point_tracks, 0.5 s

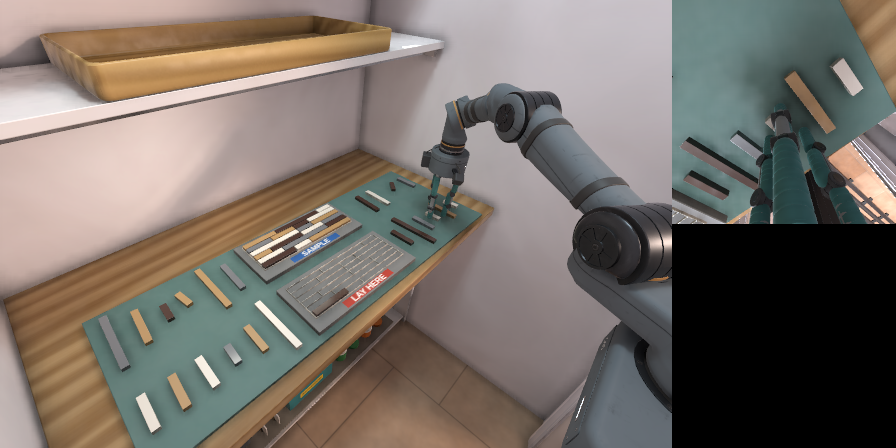R 304 -42 1028, -4 80 60, 70 -41 59, 38. Camera 612, 4 -79 -61
0: (443.3, 174.9, 0.956)
1: (429.0, 213.2, 1.011)
2: (439.0, 205.9, 1.045)

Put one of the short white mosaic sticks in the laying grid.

0: (442.7, 176.1, 0.957)
1: (430.2, 213.0, 1.018)
2: (436.9, 208.1, 1.041)
